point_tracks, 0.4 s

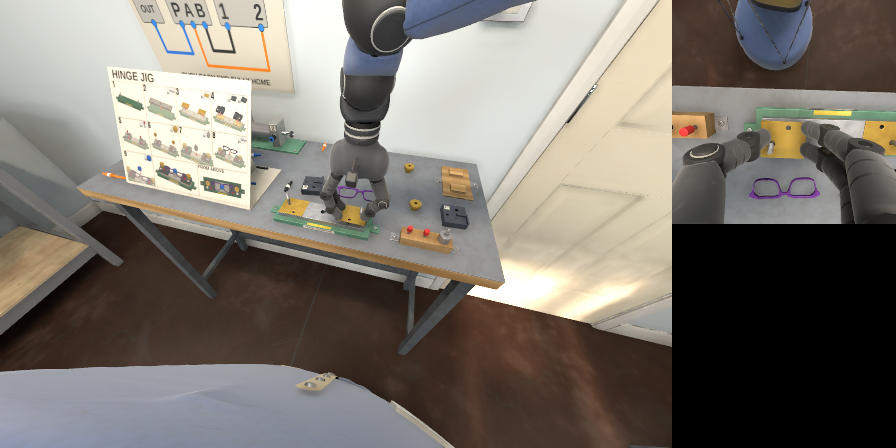R 40 -30 517, -2 67 74, -96 -23 19, 38, tips 0 -28 176, 15 31 178, -15 32 177. Base. Camera 426, 0 -66 -75
0: (357.2, 165.2, 0.428)
1: (364.7, 212.7, 0.512)
2: (340.5, 207.3, 0.523)
3: (0.000, -0.028, 0.176)
4: (0.015, 0.031, 0.178)
5: (-0.015, 0.032, 0.177)
base: (0.000, 0.000, 0.000)

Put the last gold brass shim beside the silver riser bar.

0: (357.0, 170.4, 0.437)
1: (361.4, 215.6, 0.522)
2: (343.5, 211.5, 0.530)
3: (0.000, -0.021, 0.174)
4: (0.015, 0.023, 0.176)
5: (-0.015, 0.029, 0.177)
